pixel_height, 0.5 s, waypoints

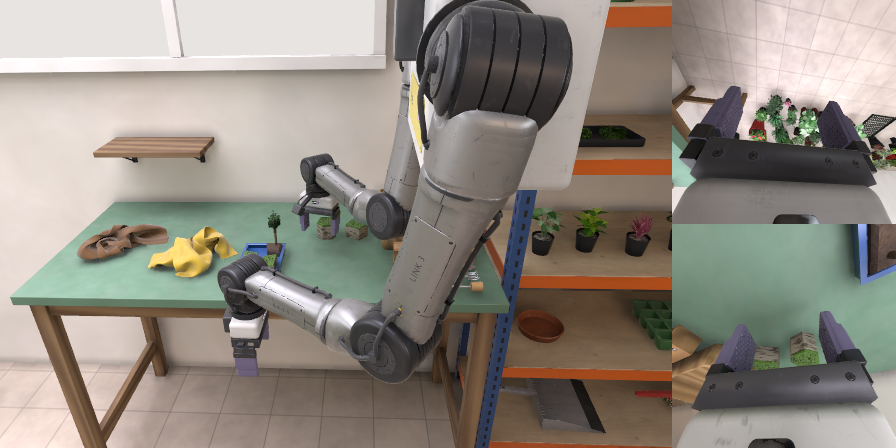R -56 623 1189, 0 100 0, -94 0 34, 79. L -175 656 726, 0 100 0, -7 0 -100, 94. Base. Camera 710, -1 46 89, 100 2 0

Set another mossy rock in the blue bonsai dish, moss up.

R325214088500601500500 L253350055
